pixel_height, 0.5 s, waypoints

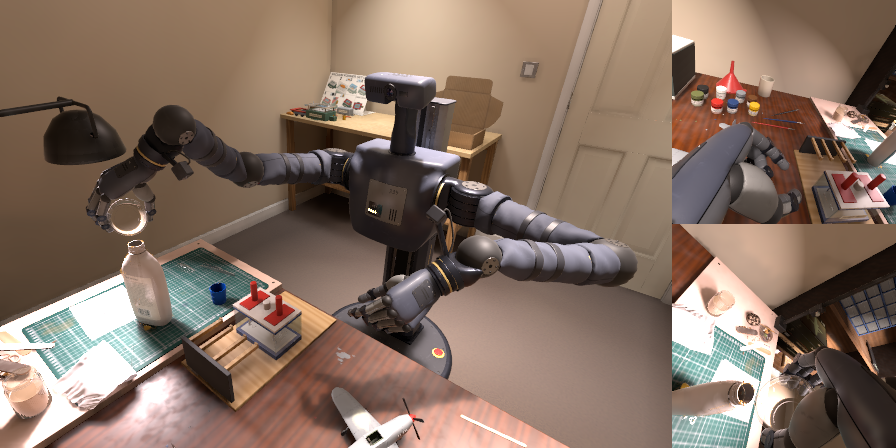R -406 349 652, -21 95 25, -81 -2 -59, 56, tips 15 10 124, 21 81 125, 4 82 125, -12 79 121, -28 78 109. L 58 429 508, -73 58 37, 46 1 89, 14, tips 15 -26 124, 15 -67 126, 6 -44 74, -10 -40 66, -22 -39 59. Base. Camera 593, 2 47 89, 100 -4 0

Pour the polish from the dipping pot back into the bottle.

R131216243472522483485t500505500i500497500m500498500r500499500l501500500 L359304164500500500499t500501500i500500499m500500500r500500500l501500500 B500500500
